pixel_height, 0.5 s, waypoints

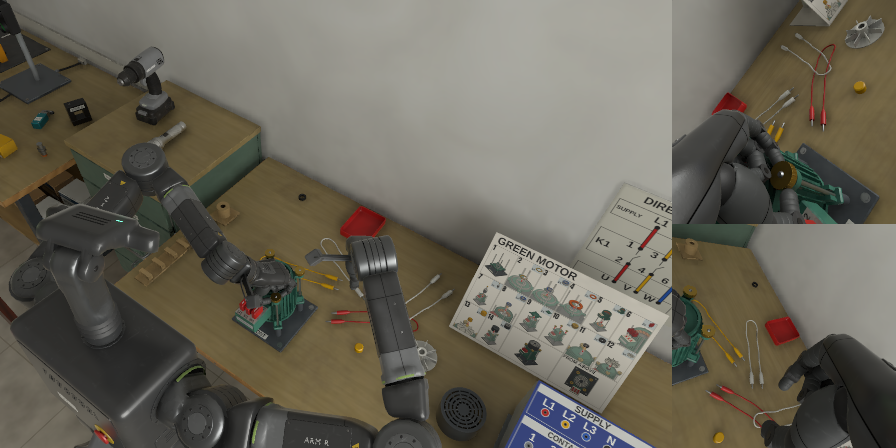R 83 874 631, 0 100 0, -2 0 100, 20, tips 15 22 124, 15 71 125, 7 44 74, -10 40 66, -21 39 60. L -91 1053 680, 0 100 0, -86 1 -51, 13, tips 17 -26 107, 18 -64 109, 6 -44 74, -10 -40 66, -21 -39 60. Base. Camera 1225, 4 75 66, 100 -5 0

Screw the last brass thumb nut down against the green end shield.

R352274351t500500500i500500500m500500500r500500500l500500500 L275298172500500500487t504472486i506525483m500500495r500500495l501499495 B500500500
